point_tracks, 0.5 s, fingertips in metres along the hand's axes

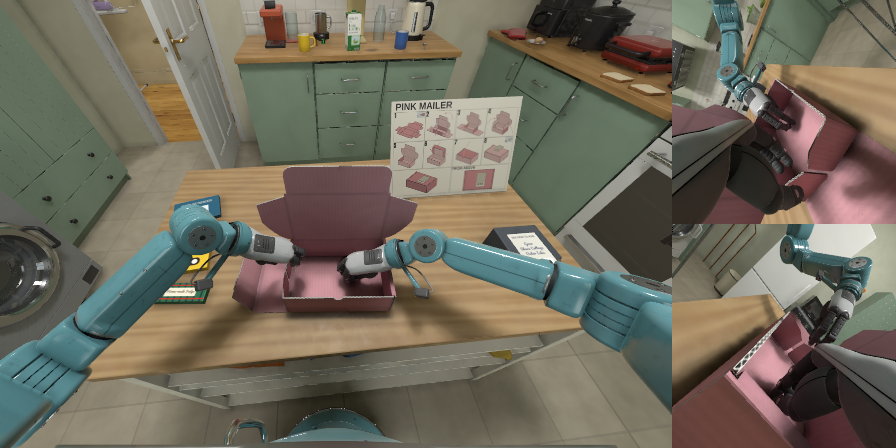R 37 137 627, -26 50 83, -97 -16 -21, 0, tips 14 44 123, 21 52 126, 4 52 125. L -124 88 581, 0 35 94, -100 3 -1, 28, tips 15 -25 124, 21 -68 125, 4 -69 126. Base. Head 0 49. Camera 1378, 0 -66 -75
0: (366.6, 258.7, 0.528)
1: (353.2, 277.1, 0.629)
2: (345.7, 276.2, 0.625)
3 thumb: (0.014, 0.044, 0.123)
4 index: (0.021, 0.052, 0.126)
5 middle: (0.004, 0.052, 0.125)
10: (269.9, 247.2, 0.469)
11: (272.5, 260.5, 0.581)
12: (292.8, 260.0, 0.582)
13 thumb: (0.015, -0.025, 0.124)
14 index: (0.021, -0.068, 0.125)
15 middle: (0.004, -0.069, 0.126)
base: (0.000, 0.000, 0.000)
head: (0.000, 0.849)

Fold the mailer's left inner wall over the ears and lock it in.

0: (365.6, 261.0, 0.533)
1: (352.6, 279.1, 0.634)
2: (345.2, 278.3, 0.630)
3 thumb: (0.019, 0.075, 0.107)
4 index: (0.018, 0.028, 0.114)
5 middle: (0.005, 0.040, 0.119)
10: (209.1, 236.1, 0.456)
11: (231.2, 261.0, 0.562)
12: (254.3, 257.7, 0.554)
13 thumb: (0.015, -0.021, 0.124)
14 index: (0.021, -0.073, 0.125)
15 middle: (0.004, -0.072, 0.126)
